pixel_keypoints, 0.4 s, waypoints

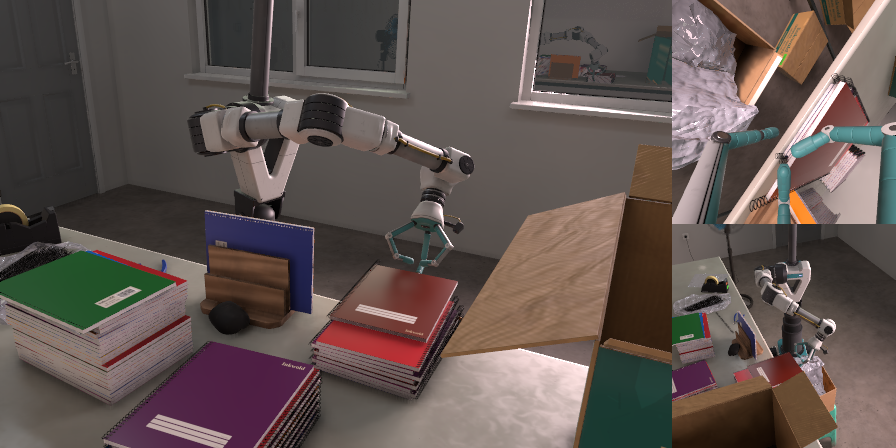R 181 138 1377, -27 91 -31, -28 -38 -88, 19, tips 0 -15 199, 14 8 146, -14 8 146. Base. Camera 1464, 1 -93 -36

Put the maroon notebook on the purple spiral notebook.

R580531462569607460568601463t500500500i500500500m500500500 B500500500
